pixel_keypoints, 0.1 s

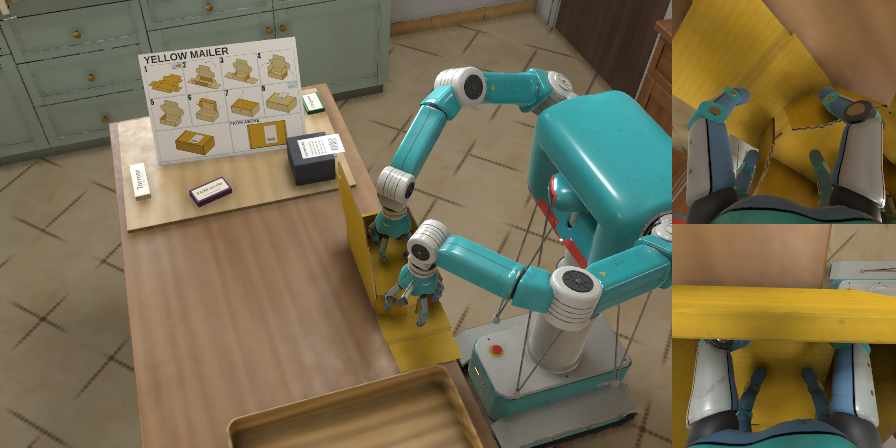R 136 57 1734, 1 68 73, 88 35 -33, 65, tips 0 -39 123, 39 0 123, 0 39 123, -40 0 123. L 170 174 1573, -8 65 76, -96 15 -23, 97, tips 0 56 123, 55 0 124, 0 -55 123, -55 0 124. Base. Camera 1329, -2 -68 -73

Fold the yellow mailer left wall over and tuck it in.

R557487505537526506572547504t500499500i504500501m500512502r500500500 L580558508546613507597599508t500500500i501500500m500499500r499500500 B500500500
